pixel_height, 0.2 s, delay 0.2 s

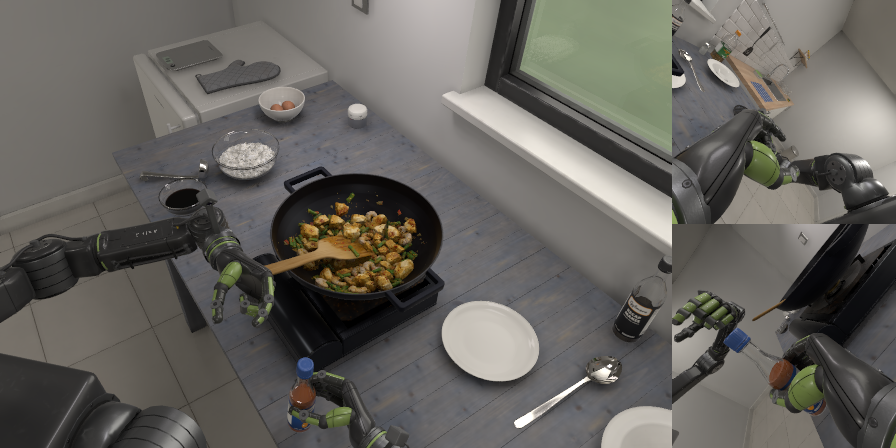R -72 856 463, -99 0 16, 16 0 99, 35, tips 14 20 124, 20 70 125, 5 70 125, -12 71 122, -28 84 110. L -157 670 493, -13 0 -99, -99 -1 13, 28, tips 15 -17 125, 15 -77 125, 6 -44 74, -10 -40 66, -22 -39 60. Camera 984, -1 69 72, 100 1 0

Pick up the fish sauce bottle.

R310401104500526500485t502527493i500484496m500492497r500496499 L237316314500500500499t500499500i500500501m500500500r500500500l501500500
